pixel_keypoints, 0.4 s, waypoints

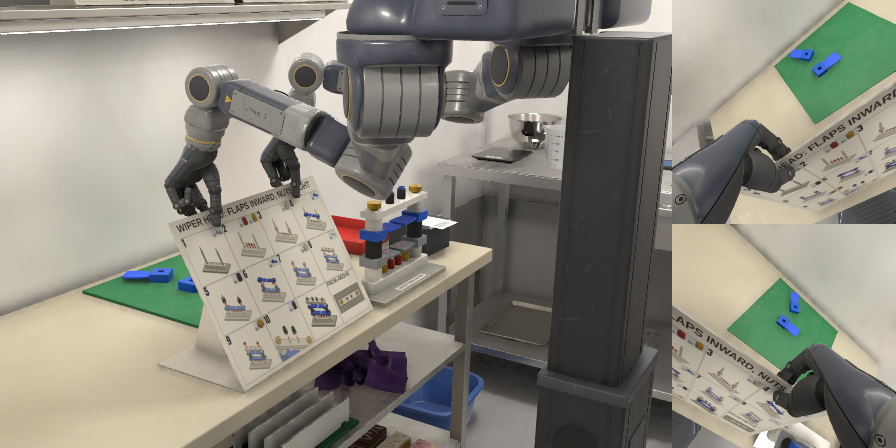R -89 -61 1579, 31 95 7, -79 21 57, 1, tips 15 36 125, 24 52 126, 7 52 126, -10 40 66, -22 39 60. L -216 -6 1386, 31 95 7, 79 -21 -58, 1, tips 15 -36 125, 24 -52 126, 7 -52 126, -10 -40 66, -21 -39 60. Base. Camera 1509, 0 -96 -28

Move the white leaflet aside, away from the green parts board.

R462350475476441483470442481t501514495i498492497m499493496r500500496l501500497 L381377471399481481391482478t501485495i498508497m498507496r500500496l501500497 B500500500
